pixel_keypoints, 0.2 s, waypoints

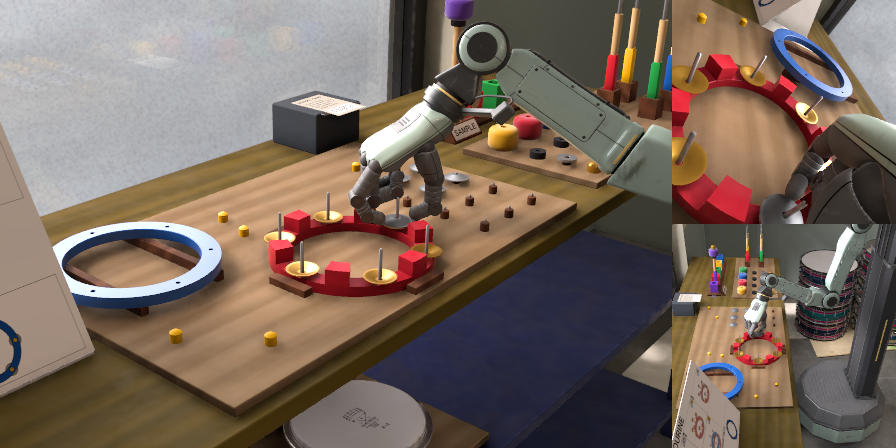R 83 -2 1290, -1 92 40, -97 9 -24, 20, tips 23 29 129, 23 82 131, 8 54 78, -13 51 70. Camera 1320, 1 -92 -40

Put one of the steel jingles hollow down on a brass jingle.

R562374500574494500543498500t500498500i500502500m500500500r500499501
